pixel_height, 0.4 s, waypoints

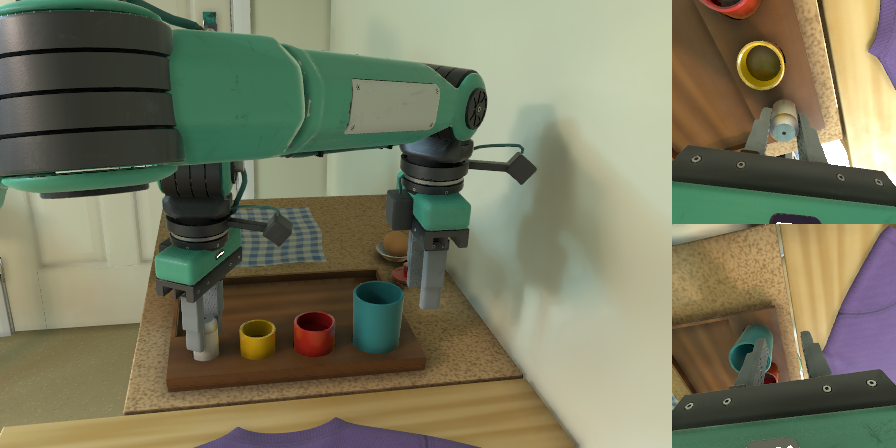R 108 337 622, 0 100 0, 18 0 -98, 39. L -144 413 636, -1 100 0, -33 0 -94, 29. Base. Camera 462, 1 39 92, 100 -3 0

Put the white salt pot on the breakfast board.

R422286125500500500500 L204332047500500500491 B500500500
